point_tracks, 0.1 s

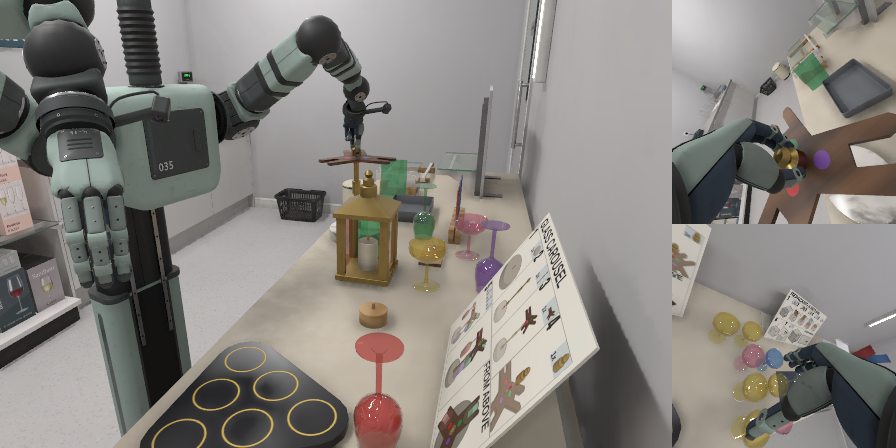R -212 27 428, 1 94 33, 46 29 -84, 81, tips 13 -10 103, 18 89 104, 3 90 105, -11 90 102. L 61 -223 1324, 2 94 33, 10 33 -94, 23, tips 14 -22 104, 20 -57 105, 5 -57 105, -8 -34 51. Base. Camera 513, -1 -94 -33
0: (89.5, 123.8, 0.388)
1: (111.7, 234.6, 0.470)
2: (115.8, 271.3, 0.385)
3: (0.013, -0.010, 0.103)
4: (0.018, 0.089, 0.104)
5: (0.003, 0.090, 0.105)
6: (-0.011, 0.090, 0.102)
10: (355.2, 106.4, 1.284)
11: (356.4, 149.3, 1.304)
12: (354.4, 146.8, 1.344)
13: (0.014, -0.022, 0.104)
14: (0.020, -0.057, 0.105)
15: (0.005, -0.057, 0.105)
16: (-0.008, -0.034, 0.051)
base: (0.000, 0.000, 0.000)

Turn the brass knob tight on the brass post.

0: (89.5, 123.3, 0.388)
1: (111.7, 234.0, 0.470)
2: (115.8, 270.7, 0.386)
10: (354.8, 105.8, 1.283)
11: (353.6, 148.3, 1.311)
12: (356.7, 146.6, 1.336)
13: (0.014, -0.033, 0.101)
14: (0.019, -0.050, 0.103)
15: (0.005, -0.051, 0.103)
16: (-0.008, -0.034, 0.049)
